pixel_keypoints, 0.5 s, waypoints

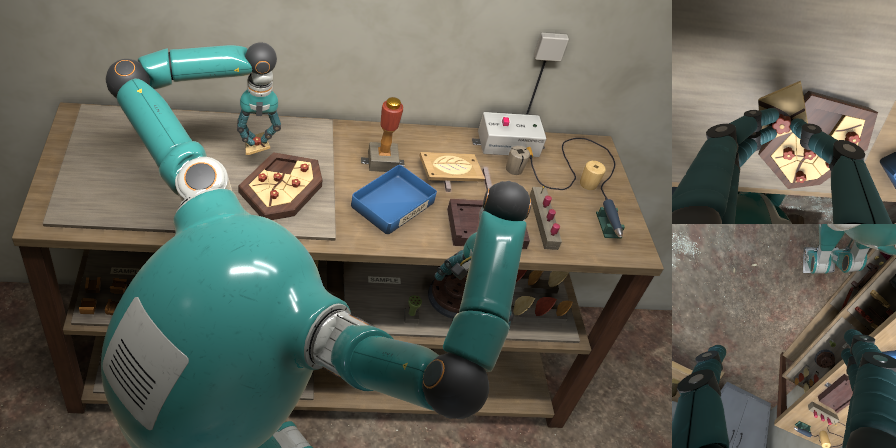R 246 129 1402, -9 68 72, -65 -59 48, 126, tips 0 -75 146, 12 74 147, -12 74 147. L -194 -215 1962, -10 69 72, 99 2 12, 13, tips 0 16 146, 12 -14 147, -12 -15 147. Base. Camera 2190, 9 -69 -72

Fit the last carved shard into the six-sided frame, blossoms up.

L446332495447391493440386498t500496499i500502499m500504498 B500500500
